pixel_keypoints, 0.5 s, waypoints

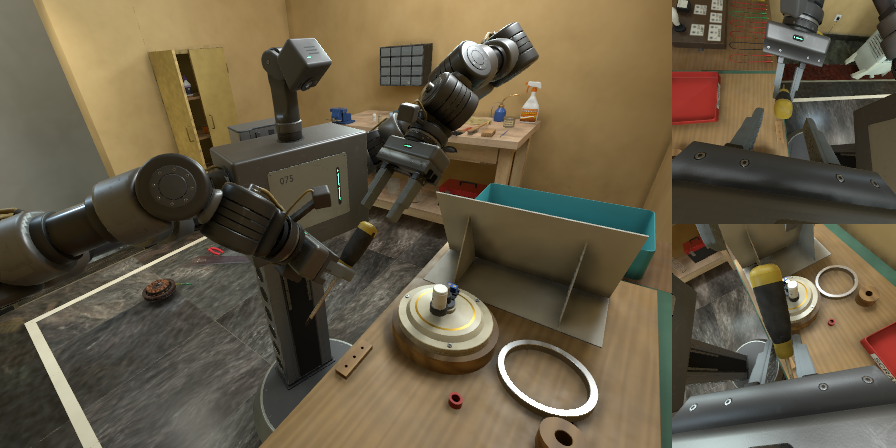R 9 76 549, 63 40 67, 56 36 -75, 23. L 76 -28 549, -54 84 1, -56 -37 75, 56. Base. Camera 634, -7 -87 -48

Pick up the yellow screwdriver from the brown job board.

R453528500501561485508570516 L569413499518491500546516500 B500500500
